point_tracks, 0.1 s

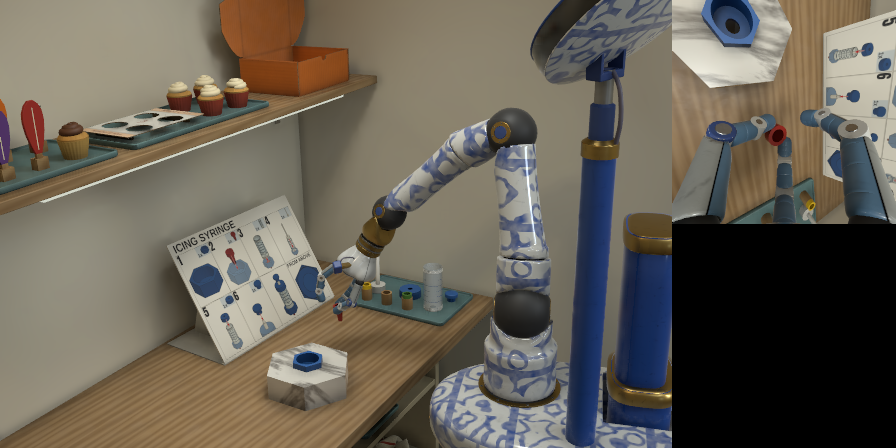R -2 178 1847, -47 81 37, -33 -54 77, 32, tips 0 -20 146, 26 15 147, -19 12 149. Camera 940, -4 -94 -35
0: (359.3, 259.9, 1.804)
1: (337.8, 309.2, 1.827)
2: (330.2, 294.9, 1.868)
3: (0.000, -0.020, 0.146)
4: (0.026, 0.015, 0.147)
5: (-0.019, 0.012, 0.149)

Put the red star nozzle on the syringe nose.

0: (348.8, 267.2, 1.765)
1: (326.4, 318.3, 1.780)
2: (316.5, 305.1, 1.815)
3: (0.000, -0.018, 0.145)
5: (-0.016, 0.009, 0.148)
